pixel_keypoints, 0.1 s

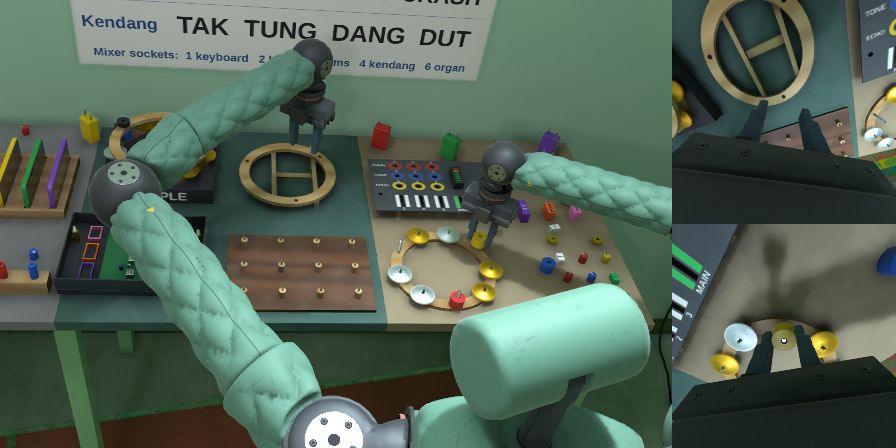R 319 29 1692, -10 73 67, 84 42 -34, 30. L -69 -178 1690, -9 73 67, 86 40 -32, 44. Base. Camera 1166, 10 -74 -67

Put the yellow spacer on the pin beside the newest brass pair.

R655460503633515502650526503 L472310500 B500500500
